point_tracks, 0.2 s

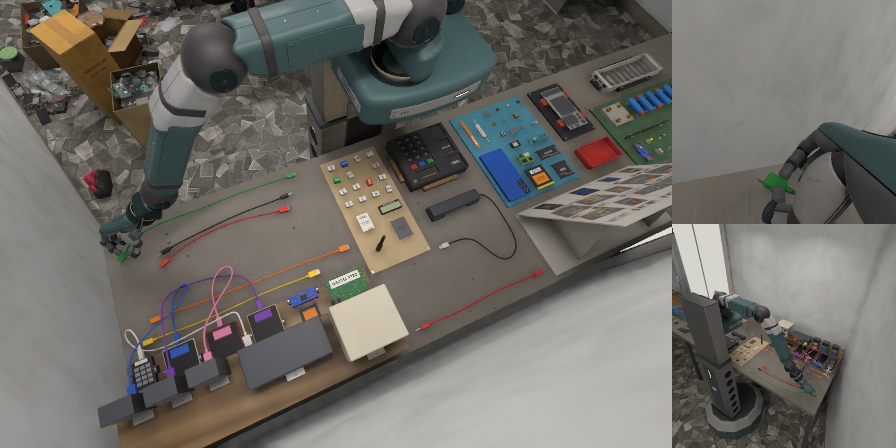R -534 79 866, -16 81 56, -97 -23 5, 5, tips 19 31 108, 18 56 110, 7 45 62. Base. Camera 1690, 3 -38 -93
0: (113.0, 215.2, 0.799)
1: (127.2, 255.7, 0.865)
2: (117.9, 253.4, 0.867)
3: (0.019, 0.031, 0.108)
4: (0.018, 0.056, 0.110)
5: (0.007, 0.045, 0.062)
base: (0.000, 0.000, 0.000)

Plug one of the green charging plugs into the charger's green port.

0: (106.6, 216.9, 0.752)
1: (123.2, 258.8, 0.821)
2: (115.1, 257.3, 0.822)
3: (0.020, 0.049, 0.096)
4: (0.024, 0.033, 0.091)
base: (0.000, 0.000, 0.001)
